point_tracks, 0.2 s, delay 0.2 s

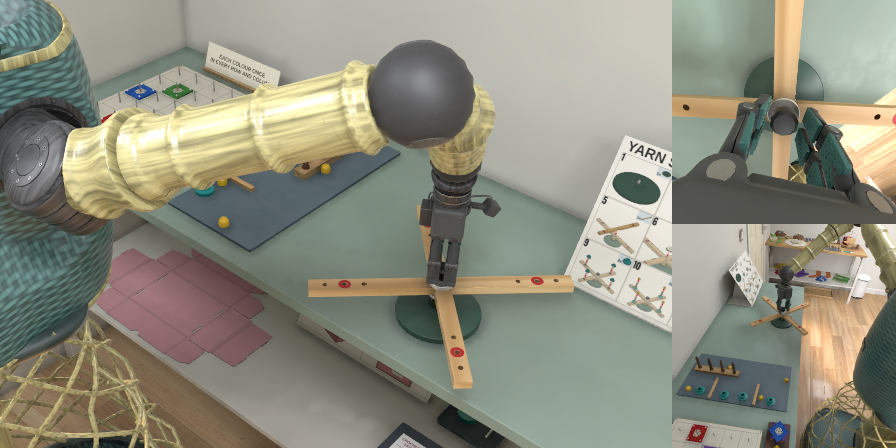R 190 75 1560, -2 80 60, -19 58 -79, 45. Base. Camera 1109, 2 -80 -60
0: (448.8, 210.5, 1.488)
1: (443.6, 254.1, 1.585)
2: (440.3, 276.7, 1.534)
base: (0.000, 0.000, 0.000)

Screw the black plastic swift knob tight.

0: (448.6, 210.4, 1.487)
1: (442.4, 260.9, 1.569)
2: (441.1, 269.5, 1.549)
